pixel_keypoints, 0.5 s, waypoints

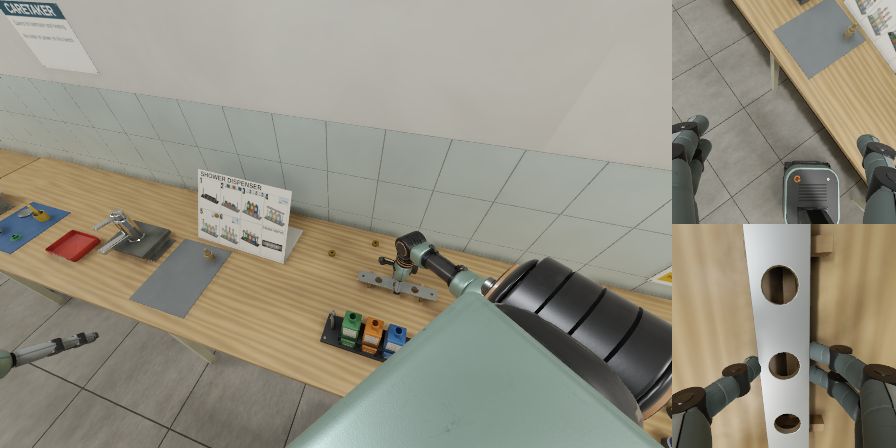R 222 221 915, 0 68 73, 30 -70 65, 38, tips 0 -28 145, 12 28 146, -12 28 147. L -505 237 420, -20 34 92, 82 -45 34, 126, tips 0 75 145, 12 -74 147, -12 -74 147. Base. Head -35 47. Camera 1677, 0 -68 -73

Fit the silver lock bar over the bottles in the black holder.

R559561360551601378553584371t500522492i500482495m500482495 L126736497251670498146754498 B500500500
